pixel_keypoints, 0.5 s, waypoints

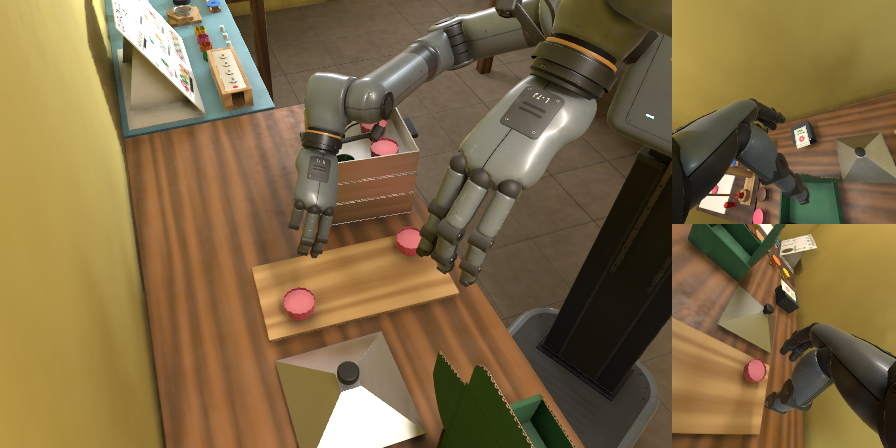R -43 12 924, -26 71 65, -1 67 -74, 65, tips 16 6 124, 27 88 125, 6 88 125, -13 41 66. L 131 -6 516, 0 69 72, 71 -50 48, 96, tips 17 13 122, 29 -106 123, 6 -107 125, -18 -107 121. Base. Camera 840, 0 -69 -72

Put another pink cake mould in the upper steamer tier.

R483514531463563522464618523t500500500i500500500m500500500r500500500 L667328500674445500600538500 B500500500
